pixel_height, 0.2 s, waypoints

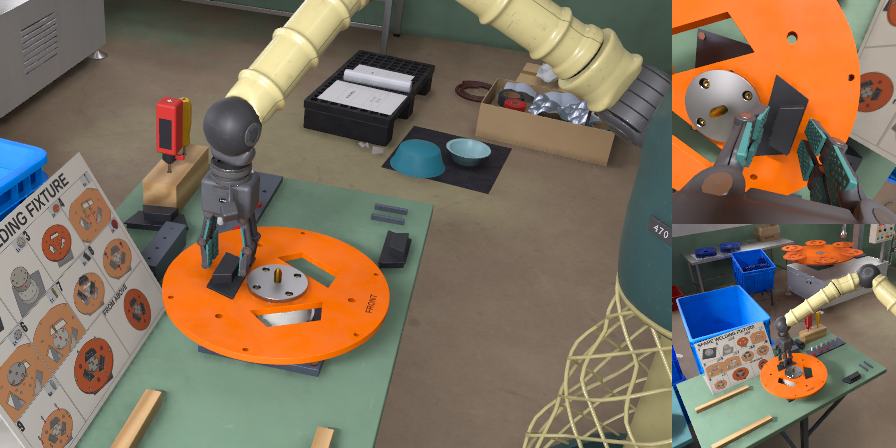R -108 784 1193, 0 100 0, -98 0 22, 50. Base. Camera 911, 4 51 86, 100 -9 0

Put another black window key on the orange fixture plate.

R233242149 B500500500
